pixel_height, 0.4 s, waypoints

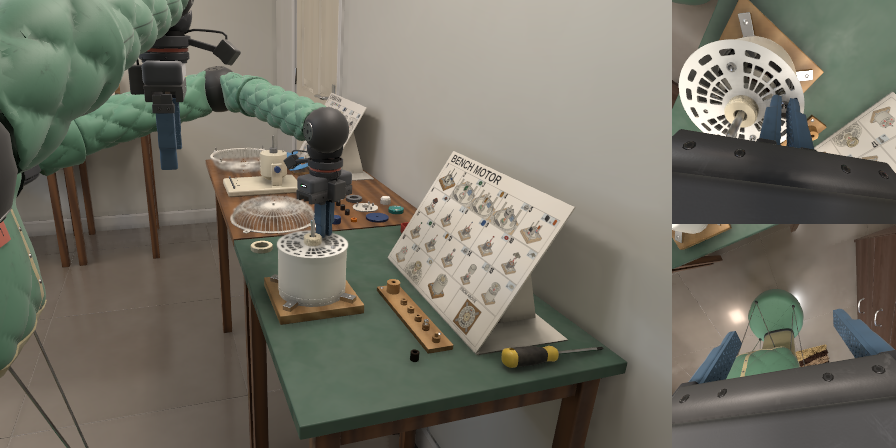R -224 171 733, 0 100 0, 22 0 -98, 110. L -14 402 1029, 0 100 0, 72 0 69, 8. Camera 540, 1 35 94, 100 -3 0

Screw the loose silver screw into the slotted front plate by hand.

R171149368500500500500 L323229139499499499515
